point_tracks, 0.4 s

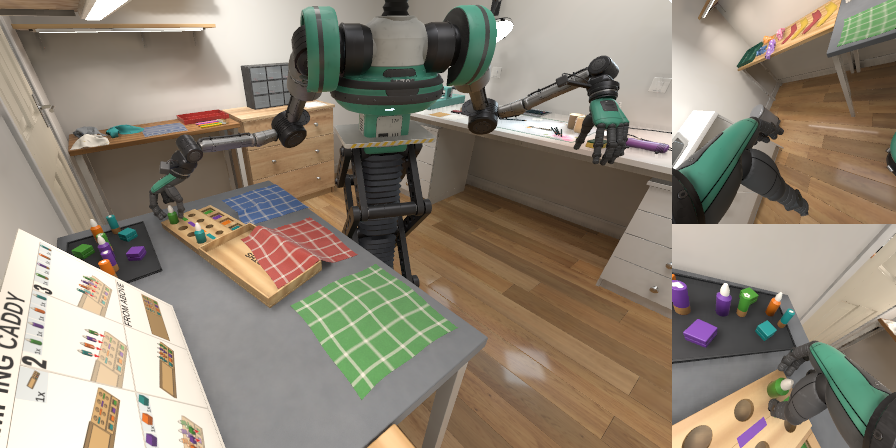R -504 -29 952, 5 90 44, -99 0 11, 44, tips 15 17 124, 24 76 126, 6 76 126, -10 40 63, -22 39 58. L 692 -197 856, 2 85 52, 17 -52 84, 96, tips 15 12 123, 21 -106 124, 4 -106 125, -13 -107 122, -28 -104 102. Base. Camera 512, -2 -85 -52
0: (158.3, 175.6, 0.899)
1: (179.9, 213.4, 0.949)
2: (160.3, 213.4, 0.956)
3: (0.015, 0.017, 0.124)
4: (0.024, 0.076, 0.126)
5: (0.006, 0.076, 0.126)
6: (-0.010, 0.040, 0.063)
7: (-0.022, 0.039, 0.058)
10: (605.9, 105.5, 0.793)
11: (576.5, 144.8, 0.905)
12: (598.2, 158.6, 0.808)
13: (0.015, 0.012, 0.123)
14: (0.021, -0.106, 0.124)
15: (0.004, -0.106, 0.125)
16: (-0.013, -0.107, 0.122)
17: (-0.028, -0.104, 0.102)
base: (0.000, 0.000, 0.000)

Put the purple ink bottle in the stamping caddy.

0: (157.5, 173.1, 0.895)
1: (179.1, 211.1, 0.944)
2: (159.5, 211.2, 0.952)
5: (0.006, 0.077, 0.126)
6: (-0.010, 0.040, 0.066)
7: (-0.021, 0.039, 0.059)
10: (605.9, 105.5, 0.793)
11: (576.6, 144.9, 0.905)
12: (598.3, 158.6, 0.807)
